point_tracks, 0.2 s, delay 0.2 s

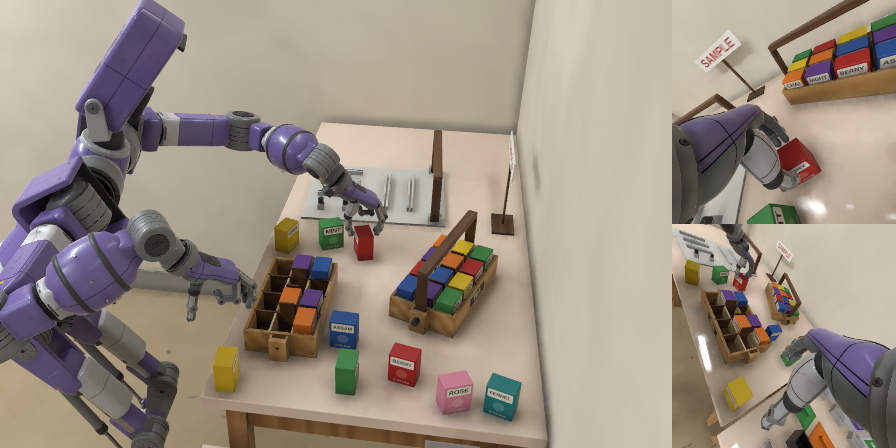R -215 154 1346, 0 85 53, 91 -22 36, 92, tips 16 -6 124, 24 100 125, 7 101 126, -10 40 66. L 71 16 1846, 0 85 53, -98 9 -15, 49, tips 15 -15 124, 23 -79 125, 6 -79 125, -10 -40 66. Base. Camera 1064, 0 -85 -53
0: (213.2, 252.5, 1.283)
1: (189.0, 314.3, 1.326)
2: (247.4, 298.4, 1.367)
3: (0.016, -0.006, 0.124)
4: (0.024, 0.100, 0.125)
5: (0.007, 0.101, 0.126)
6: (-0.010, 0.040, 0.066)
10: (364.0, 187.9, 1.783)
11: (349.6, 230.6, 1.841)
12: (376.3, 228.1, 1.851)
13: (0.015, -0.015, 0.124)
14: (0.023, -0.079, 0.125)
15: (0.006, -0.079, 0.125)
16: (-0.010, -0.040, 0.066)
base: (0.000, 0.000, 0.000)

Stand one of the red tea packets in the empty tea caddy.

0: (213.1, 252.5, 1.283)
1: (188.9, 314.3, 1.326)
2: (247.3, 298.4, 1.367)
3: (0.015, -0.006, 0.124)
4: (0.023, 0.100, 0.125)
6: (-0.010, 0.040, 0.065)
10: (363.8, 190.7, 1.787)
11: (354.8, 232.8, 1.847)
12: (371.0, 231.2, 1.854)
13: (0.015, -0.022, 0.124)
14: (0.024, -0.069, 0.125)
15: (0.006, -0.069, 0.125)
16: (-0.010, -0.040, 0.065)
